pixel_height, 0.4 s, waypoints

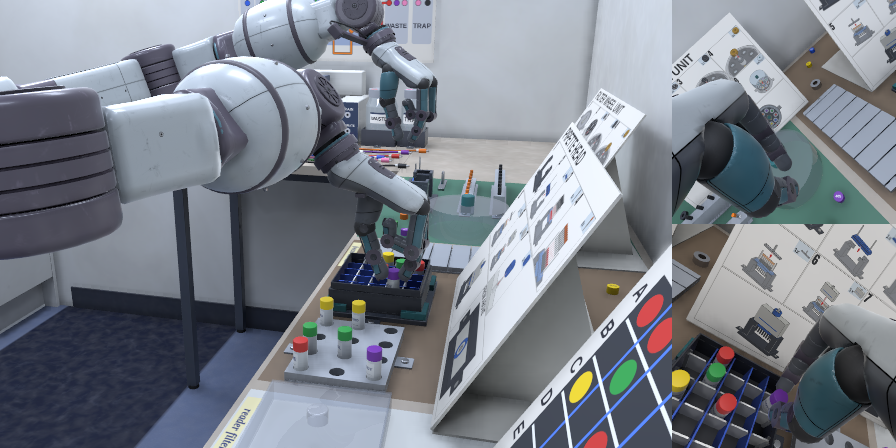R 82 333 855, 3 100 -2, 96 -3 -29, 3, tips 21 41 153, 24 73 154, 9 56 79. L 135 207 1244, -1 100 0, -87 -1 49, 1, tips 21 -42 153, 24 -73 155, 9 -55 93. Camera 407, 0 30 95, 100 0 0

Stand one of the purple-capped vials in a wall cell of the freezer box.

R393277060500500500497t500503499i500497499m500500500 L405131201500500500499t500500500i500500500m500500500
